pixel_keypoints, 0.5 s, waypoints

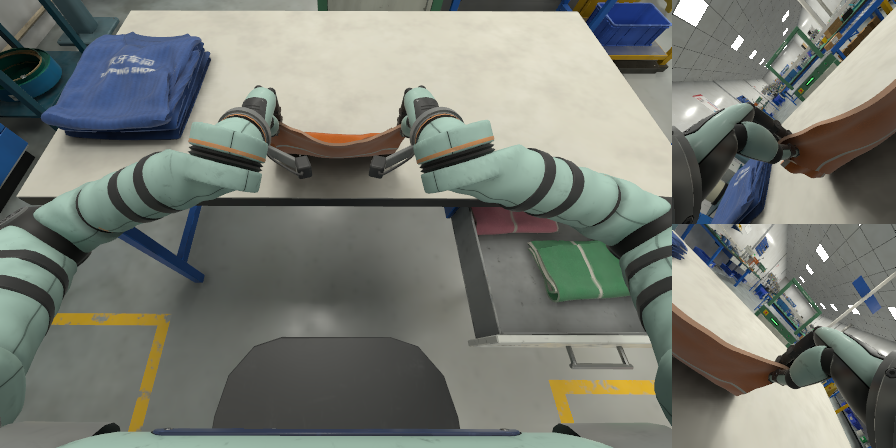R 116 -168 473, 0 -1 100, 1 -100 -1, 0, tips 13 29 106, 19 41 105, 4 42 106. L -104 -169 473, 0 -2 100, 0 100 2, 0, tips 14 -31 105, 20 -42 106, 3 -38 105. Base. Head 0 53. Camera 1298, 0 -45 -89

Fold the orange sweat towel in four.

R600173335571295371571277379t502523491i497487494m501493496 L397173337425295372426277381t502478491i496515493m501505497 B500500500
